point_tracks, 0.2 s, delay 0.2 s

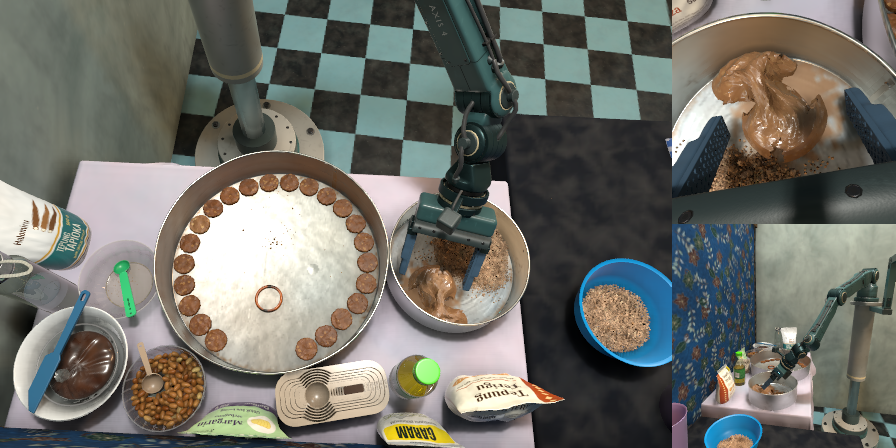R 156 77 741, -17 86 49, -97 -24 9, 90. Camera 1262, 2 -38 -93
0: (457.4, 205.1, 0.682)
1: (469.5, 281.1, 0.736)
2: (400.4, 263.4, 0.745)

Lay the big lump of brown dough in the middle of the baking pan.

0: (459.0, 202.4, 0.682)
1: (467.6, 278.8, 0.737)
2: (399.6, 257.7, 0.748)
